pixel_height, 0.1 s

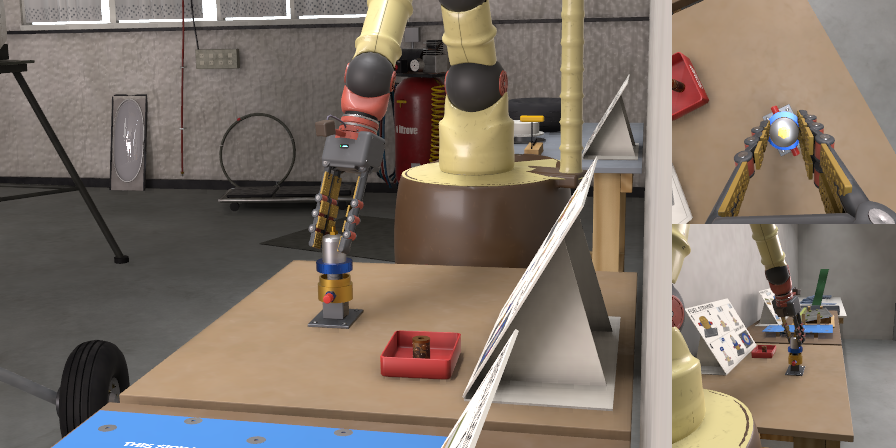R -15 389 1792, -25 92 -31, -78 0 63, 38. Camera 527, -1 20 98, 100 3 0

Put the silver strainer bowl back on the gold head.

R333242130500500500463
